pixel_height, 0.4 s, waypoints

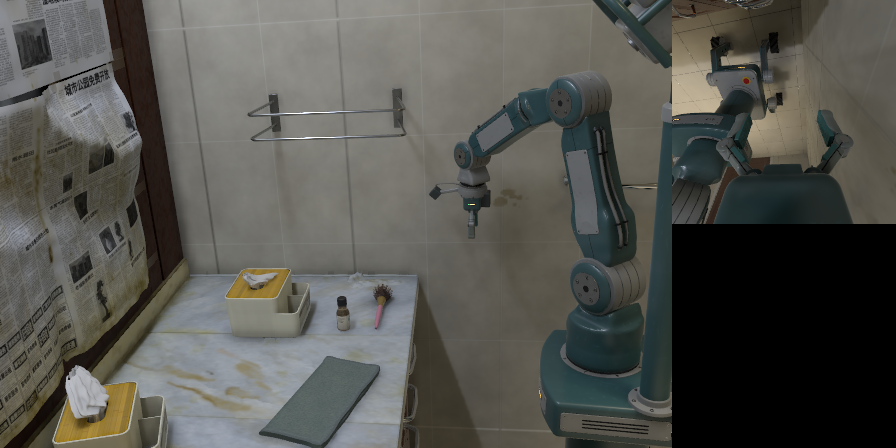R 289 686 1676, 0 100 0, 26 0 97, 70. Base. Camera 873, -3 36 93, 100 7 0

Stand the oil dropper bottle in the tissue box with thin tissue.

R472231188500500500500 B521464556
